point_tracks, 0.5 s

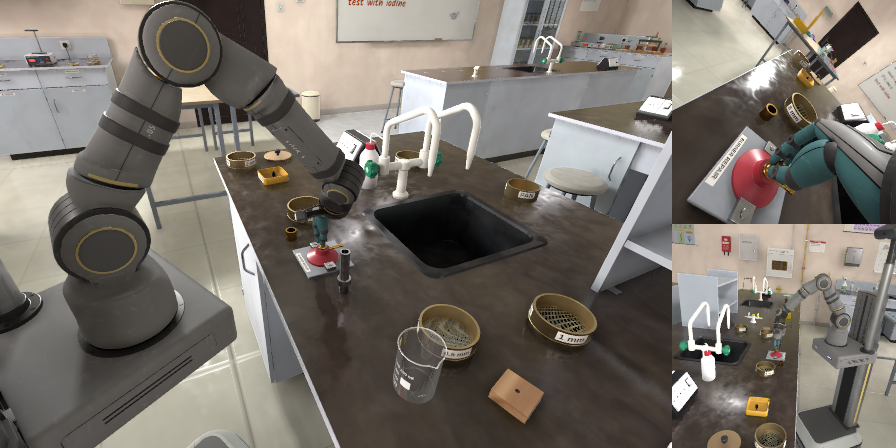R -31 35 801, -2 85 52, -29 -50 82, 2, tips 14 32 104, 20 44 105, 5 48 105. Camera 503, 2 -85 -52
0: (320.9, 190.7, 0.739)
1: (322.4, 241.2, 0.793)
2: (319.9, 236.0, 0.810)
3: (0.014, 0.032, 0.104)
4: (0.020, 0.044, 0.105)
5: (0.005, 0.048, 0.105)

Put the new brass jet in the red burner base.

0: (320.8, 193.8, 0.743)
1: (322.1, 243.7, 0.797)
2: (319.8, 238.9, 0.813)
3: (0.013, 0.048, 0.097)
4: (0.018, 0.037, 0.102)
5: (0.005, 0.038, 0.100)
